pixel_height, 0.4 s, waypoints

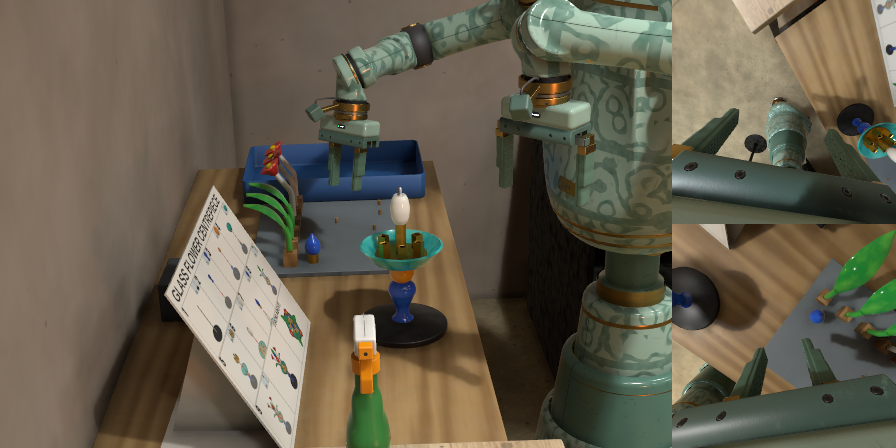R -10 661 1881, -12 98 -15, -76 1 65, 45. L 258 486 1330, 1 100 0, -71 0 70, 110. Base. Camera 847, -2 37 93, 100 4 0

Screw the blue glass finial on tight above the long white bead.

R318208118516513486501 L542186361 B500500500
